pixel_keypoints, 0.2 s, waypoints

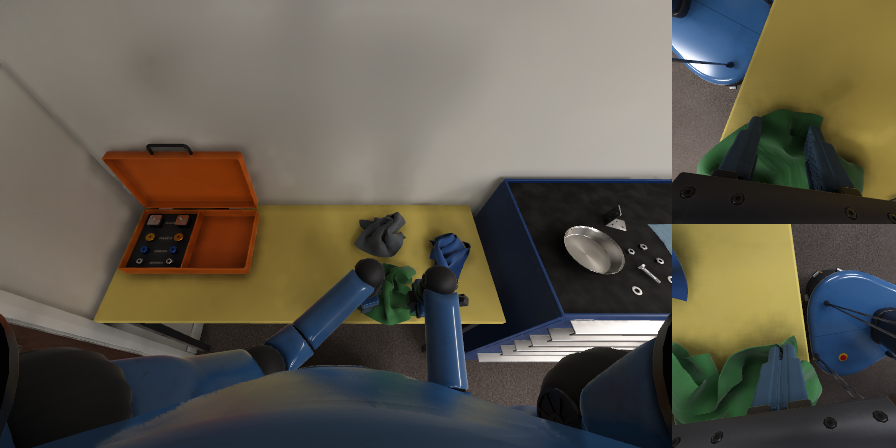R 240 253 835, 0 54 84, 0 84 -54, 2. L 83 242 874, 0 54 84, -27 -81 52, 46. Base. Head 0 57. Camera 887, 0 -54 -84

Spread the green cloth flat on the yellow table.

R589605500578621497579628503 L529595507 B500499500
